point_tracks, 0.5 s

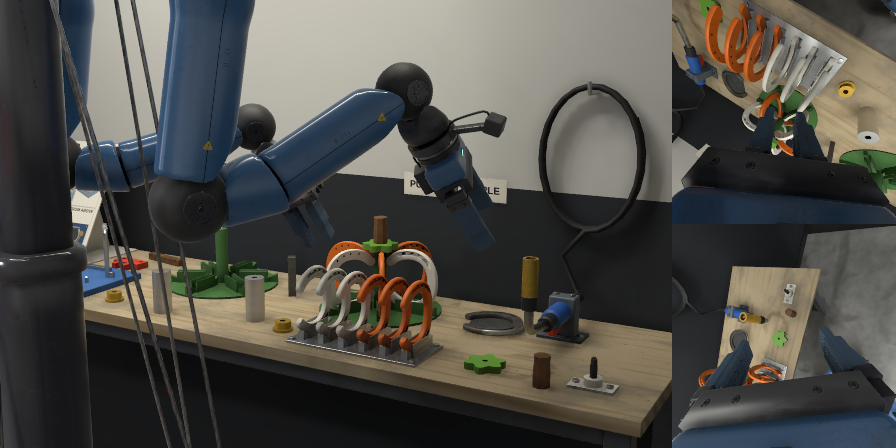R 204 -5 1339, 52 76 40, -11 52 -85, 94. L -31 19 1636, 47 79 39, -86 31 41, 28. Base. Camera 544, -1 -98 -21
0: (440.1, 152.1, 1.290)
1: (479.6, 198.8, 1.387)
2: (481.4, 241.0, 1.291)
10: (282.6, 177.4, 1.589)
11: (304.9, 238.4, 1.646)
12: (328.7, 230.0, 1.626)
base: (0.000, 0.000, 0.000)

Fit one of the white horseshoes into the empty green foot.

0: (440.2, 151.9, 1.290)
1: (479.7, 198.6, 1.387)
2: (481.5, 240.9, 1.291)
10: (283.9, 203.9, 1.581)
11: (296.3, 254.3, 1.666)
12: (319.7, 256.1, 1.642)
